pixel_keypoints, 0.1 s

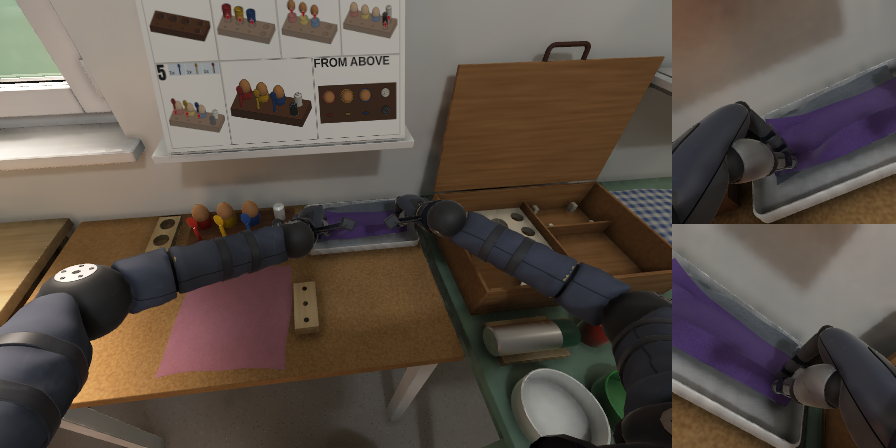R 168 1 794, -9 51 86, -15 -86 49, 0, tips 15 46 125, 16 59 127, 7 45 63, -10 43 56, -22 42 51. L -25 22 776, 27 44 86, 14 86 -49, 0, tips 16 -46 125, 16 -58 126, 6 -45 63, -10 -43 56, -22 -42 51. Base. Head -12 46. Camera 617, 0 -69 -72

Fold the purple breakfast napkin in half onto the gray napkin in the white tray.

R575460500562504500560494500t503524490i505474489m500500500r500500500l500500500 L474479501t501476490i505525489m500500499r500500500l500500500
